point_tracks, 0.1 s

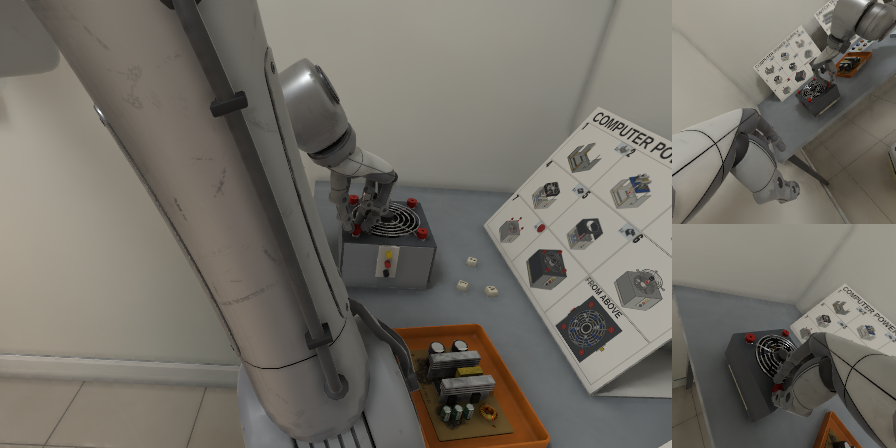R 33 -3 659, -4 85 53, 83 -26 49, 9, tips 16 36 134, 26 62 135, 7 61 135, -11 47 60. L -237 -289 794, -7 86 50, -99 -10 5, 31, tips 13 -18 134, 16 -84 136, 7 -47 80, -11 -43 71. Base. Camera 438, 7 -86 -50
0: (362.2, 148.5, 0.595)
1: (348.7, 223.6, 0.651)
2: (363.8, 218.7, 0.666)
3: (0.016, 0.036, 0.134)
4: (0.026, 0.062, 0.135)
5: (0.007, 0.061, 0.135)
6: (-0.011, 0.047, 0.060)
10: (202.8, -4.1, 0.734)
11: (195.2, 67.3, 0.795)
12: (222.1, 69.6, 0.793)
13: (0.013, -0.018, 0.134)
14: (0.016, -0.084, 0.136)
15: (0.007, -0.047, 0.080)
16: (-0.011, -0.043, 0.071)
base: (0.000, 0.000, 0.000)

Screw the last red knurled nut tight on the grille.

0: (361.5, 148.5, 0.597)
1: (350.8, 222.7, 0.655)
2: (362.2, 220.2, 0.663)
3: (0.017, 0.047, 0.131)
4: (0.024, 0.057, 0.134)
5: (0.007, 0.058, 0.133)
6: (-0.011, 0.046, 0.061)
10: (203.0, -3.9, 0.734)
11: (195.4, 67.4, 0.795)
12: (222.2, 69.7, 0.793)
16: (-0.011, -0.044, 0.072)
